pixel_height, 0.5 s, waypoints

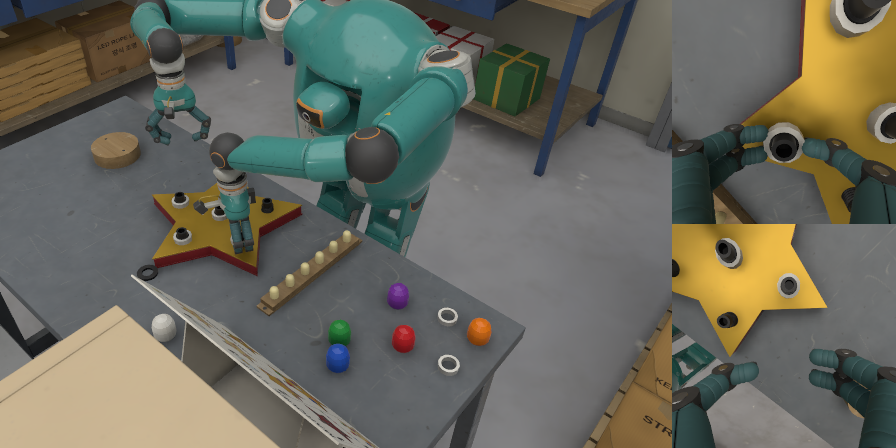R -348 804 1203, 0 100 -1, -99 0 -11, 48, tips 0 -33 129, 12 32 131, -12 32 131. L -195 910 979, 1 100 0, -31 0 95, 32, tips 0 26 129, 12 -23 131, -12 -23 131. Base. Camera 948, 1 66 75, 100 -1 0

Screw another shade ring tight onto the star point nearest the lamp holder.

R181140144500500500501t500500500i500500500m500500500 L239240037501628500486t500491496i500509497m500508497 B501500500
